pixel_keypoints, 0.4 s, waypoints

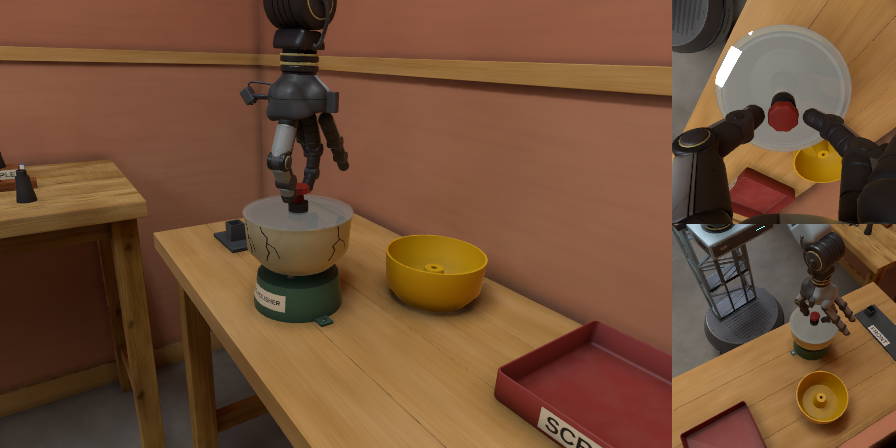R -62 -68 769, -3 94 34, 39 -30 87, 44, tips 0 -35 176, 30 124 157, 0 33 178, -30 125 157. Camera 420, 3 -94 -34

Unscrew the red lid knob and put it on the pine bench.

R463329501445440524478436479t500500500i500500500m500500500r500500500
